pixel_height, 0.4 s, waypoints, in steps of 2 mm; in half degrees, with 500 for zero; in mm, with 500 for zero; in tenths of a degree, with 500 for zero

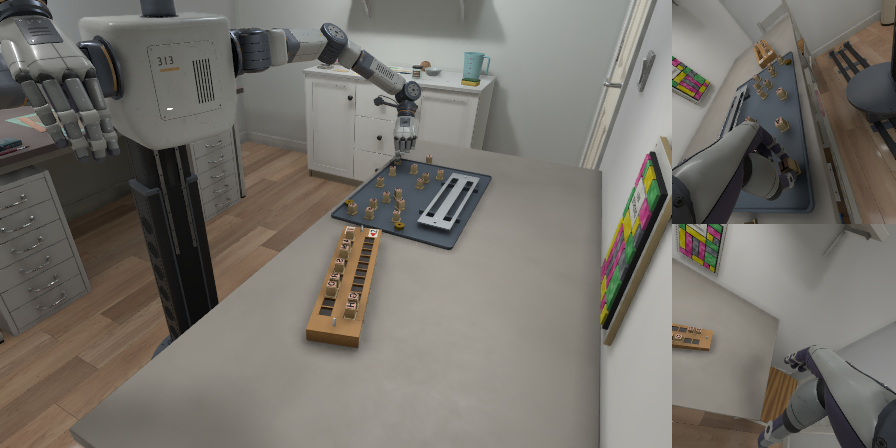R -311 173 512, 0 100 0, 73 0 -69, 96, tips 15 -12 123, 21 106 124, 4 106 125, -13 107 122, -28 104 102. L 222 538 1394, 0 100 0, 16 0 99, 5, tips 15 -33 124, 16 -61 125, 7 -44 71, -10 -40 63, -21 -39 57. Base. Camera 1434, 0 50 86, 100 -1 0

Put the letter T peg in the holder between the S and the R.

R087135631 L398149460500500500495t502484495i503516495m500500496r500500496l500500497 B500500500
